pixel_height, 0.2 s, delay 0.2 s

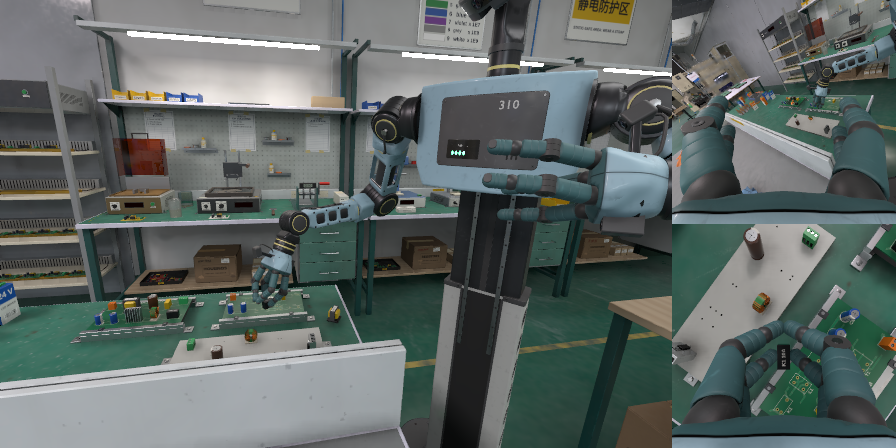R -186 409 757, -34 87 -37, -74 0 68, 0, tips 19 -7 130, 19 7 130, -19 13 131, -19 -14 131. L 204 47 377, -82 7 57, 54 43 72, 112, tips 19 66 131, 19 -66 131, -19 -66 131, -19 66 131. Base. Camera 500, 0 25 97, 100 -2 0

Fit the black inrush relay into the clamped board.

R278291090500542500501t500501500i500498499m500495498r500506498 L504184453500500500500 B500500500
